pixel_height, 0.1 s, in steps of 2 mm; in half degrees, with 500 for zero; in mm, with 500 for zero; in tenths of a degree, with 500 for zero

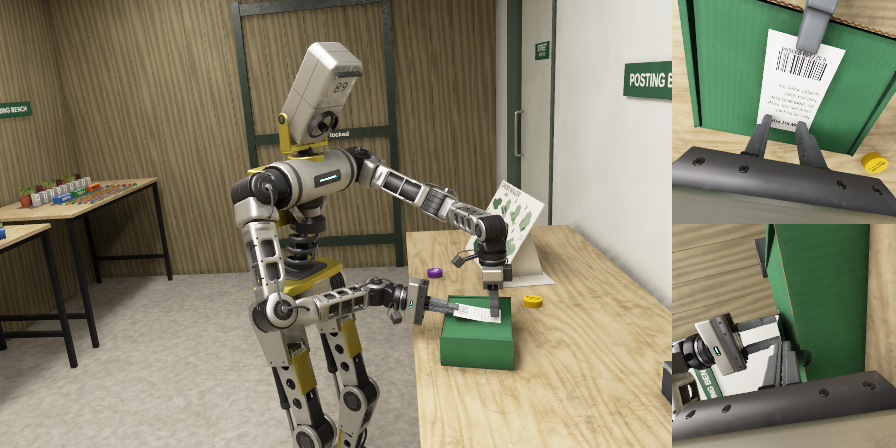R 256 584 1282, 94 17 -29, -17 98 5, 0. L 352 578 1253, 4 100 -1, 28 0 96, 34. Base. Camera 1476, -2 25 97, 100 8 0

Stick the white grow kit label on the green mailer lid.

R453308447500500500499 L494311445500500500500 B500500500
